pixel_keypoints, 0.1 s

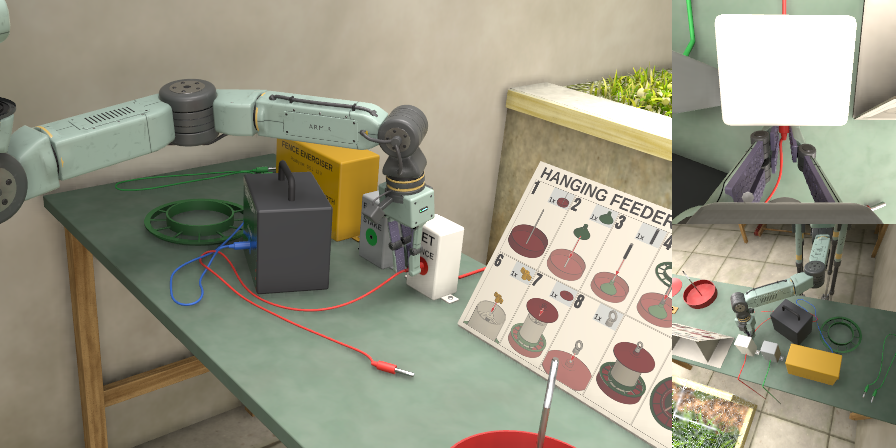R 127 67 1397, 8 87 48, 60 34 -72, 13. Base. Camera 1465, 5 -91 -40

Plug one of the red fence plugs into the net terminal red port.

R569465500562548504581565495
